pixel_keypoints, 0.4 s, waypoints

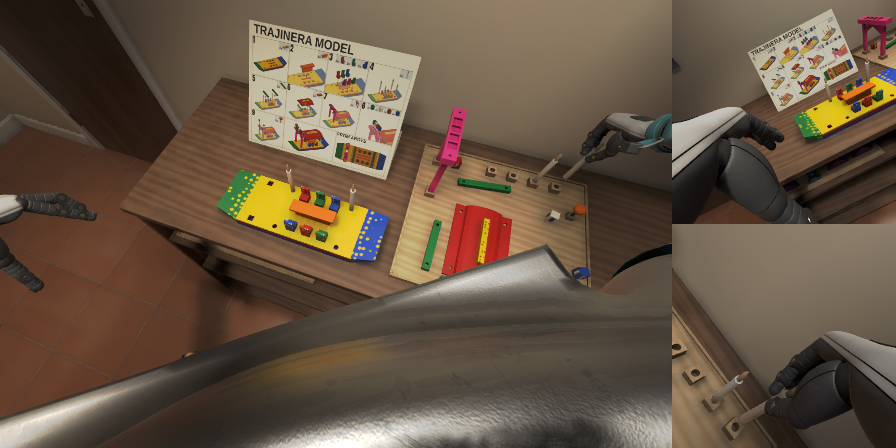R 569 -156 666, 1 41 91, 10 -91 41, 4, tips 16 37 124, 21 56 125, 4 56 126. L -415 36 450, 29 50 82, -27 86 -43, 96, tips 15 12 123, 21 -106 124, 4 -106 125. Base. Head -17 63. Camera 680, 0 -45 -89

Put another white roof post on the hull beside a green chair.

R769335438724403450721394446t498505498i500500500m500496498 L131467501199588501251485501 B500500500 E501499
